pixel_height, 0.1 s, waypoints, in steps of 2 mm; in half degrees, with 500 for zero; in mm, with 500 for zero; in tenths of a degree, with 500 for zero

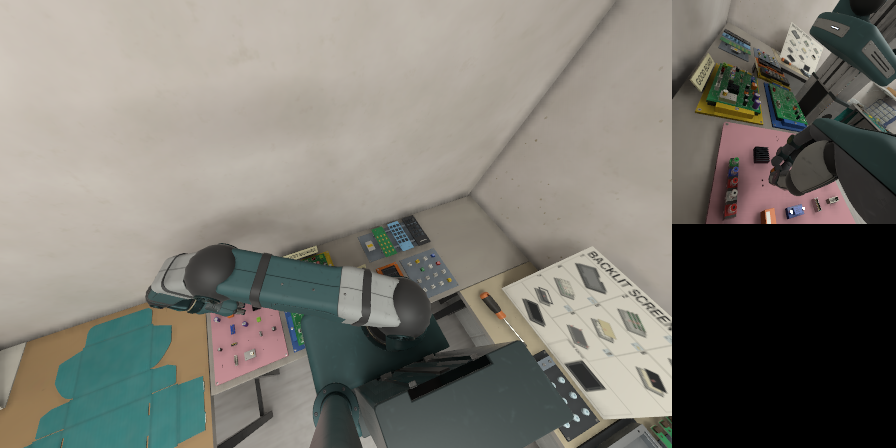R -342 812 178, 6 99 12, 96 -2 -28, 4, tips 15 37 125, 24 57 125, 7 56 126. Base. Camera 1684, 0 84 54, 100 0 0

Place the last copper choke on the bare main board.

R239305438502500500496t501509497i499496499m500495498
